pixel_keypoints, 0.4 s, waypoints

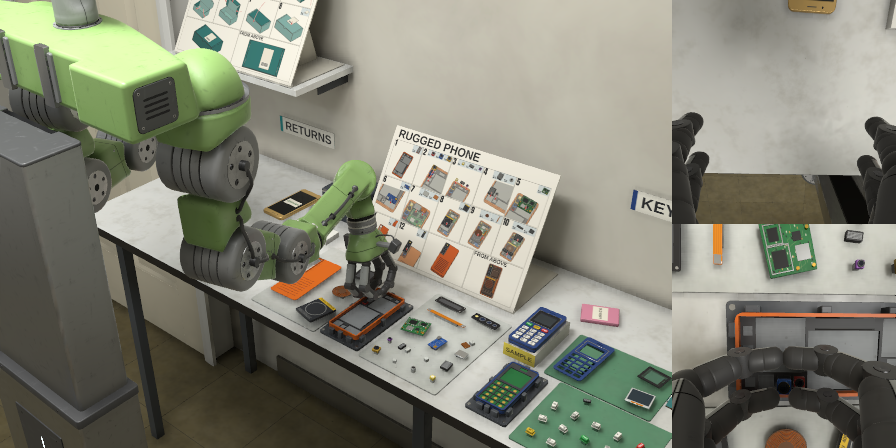R 83 150 1807, 18 93 32, -64 36 -68, 0, tips 18 -7 130, 18 7 130, -18 11 132, -18 -12 132. L -287 -121 2035, 3 86 50, 75 31 -59, 126, tips 18 74 147, 18 -74 147, -18 -74 147, -18 74 147. Base. Camera 1077, -3 -86 -50

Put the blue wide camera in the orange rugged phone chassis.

R529528499541603501535609501t500501499i500499500m500495498r500506497 L373353500 B500500500
